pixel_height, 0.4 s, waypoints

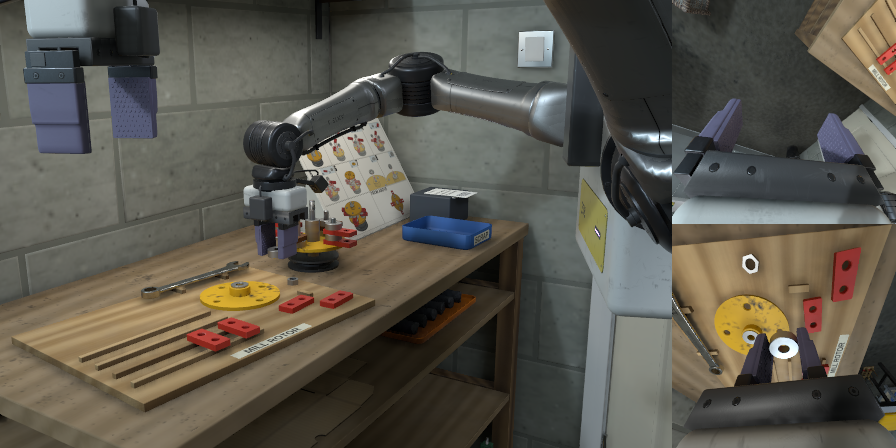R -102 302 1100, 0 100 0, 84 0 -55, 32. L -188 52 553, 0 100 0, 21 0 98, 94. Base. Camera 404, 0 23 97, 100 1 0

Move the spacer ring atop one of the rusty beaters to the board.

R266286062500500500468 L101129352500500500500
